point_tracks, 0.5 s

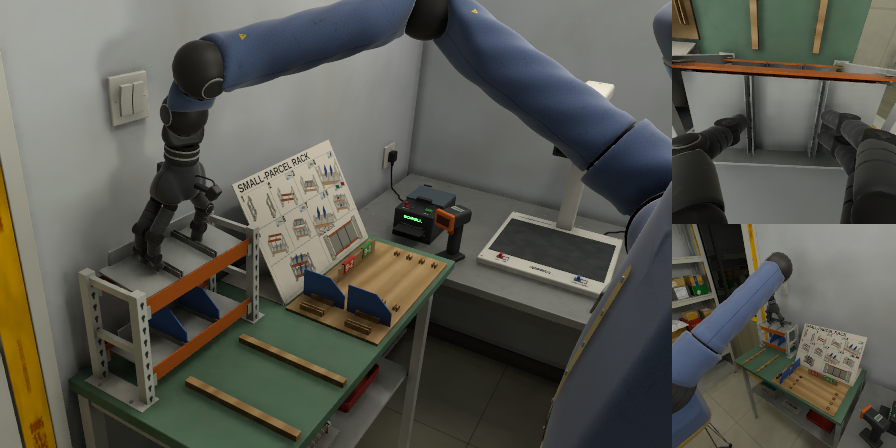R -302 39 1114, -19 85 49, -50 34 -80, 95, tips 0 -60 177, 15 58 178, -15 58 178. Base. Camera 769, 6 -90 -44
0: (178.3, 187.6, 1.056)
1: (195.3, 232.8, 1.160)
2: (151.5, 255.6, 1.068)
3: (0.000, -0.060, 0.177)
4: (0.015, 0.058, 0.178)
5: (-0.015, 0.058, 0.178)
base: (0.000, 0.000, 0.000)

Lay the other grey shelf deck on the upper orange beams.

0: (180.0, 192.7, 1.055)
1: (194.2, 238.6, 1.154)
2: (156.2, 259.0, 1.074)
3: (0.000, -0.030, 0.174)
4: (0.015, 0.034, 0.176)
5: (-0.015, 0.034, 0.176)
